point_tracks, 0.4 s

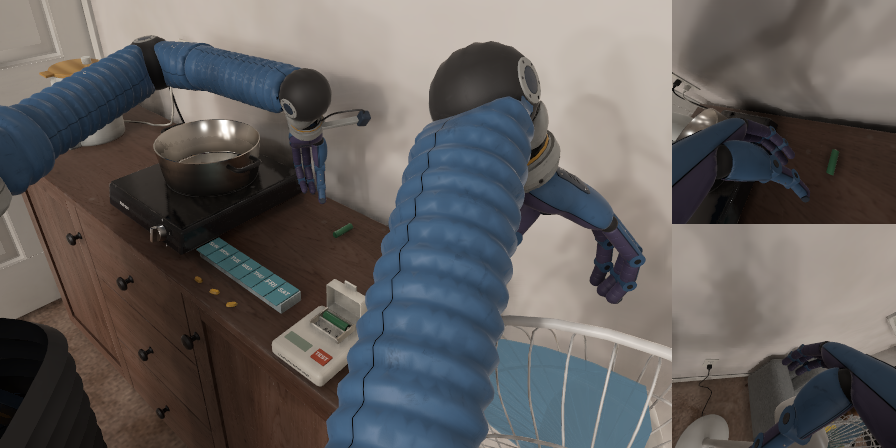R 218 62 563, 0 83 56, 100 -2 3, 116, tips 15 -27 139, 23 111 142, 6 111 142, -11 111 137. L -34 -66 1052, 11 90 42, 21 40 -89, 40, tips 15 -14 144, 23 -69 142, 6 -70 142, -10 -70 137. Camera 644, 0 -83 -56
0: (565.5, 183.0, 0.496)
1: (474.8, 281.9, 0.561)
2: (599.9, 279.2, 0.565)
3: (0.015, -0.027, 0.139)
4: (0.023, 0.111, 0.142)
5: (0.006, 0.111, 0.142)
6: (-0.011, 0.111, 0.137)
10: (310.4, 132.1, 1.001)
11: (321.1, 195.5, 1.025)
12: (315.6, 185.3, 1.079)
13: (0.015, -0.014, 0.144)
14: (0.023, -0.069, 0.142)
15: (0.006, -0.070, 0.142)
16: (-0.010, -0.070, 0.137)

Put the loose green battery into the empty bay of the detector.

0: (564.8, 183.0, 0.496)
1: (474.3, 281.9, 0.561)
2: (599.4, 279.0, 0.565)
10: (329.9, 149.7, 1.013)
11: (340.2, 210.5, 1.049)
12: (326.2, 199.0, 1.095)
13: (0.015, -0.013, 0.144)
